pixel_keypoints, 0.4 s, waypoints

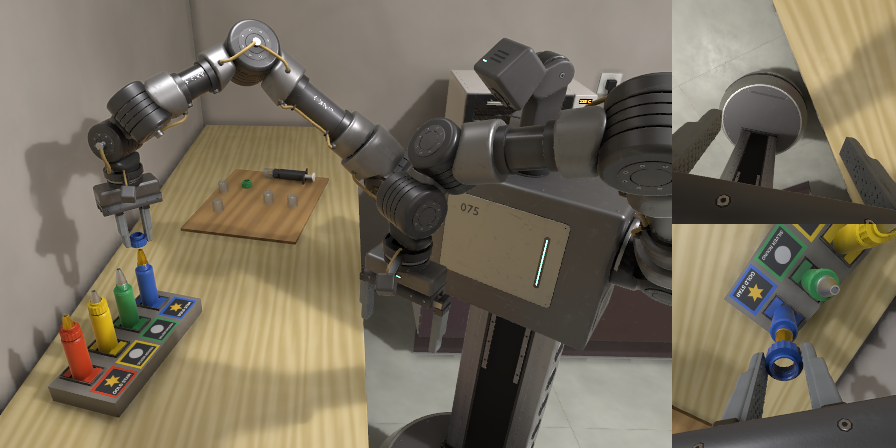R -395 27 1048, -1 87 49, -80 29 -52, 32. L 97 155 802, -1 87 49, -79 -31 53, 110. Base. Camera 742, 1 -87 -49

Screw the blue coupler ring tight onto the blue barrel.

R292443504308522496298526512 L569552500
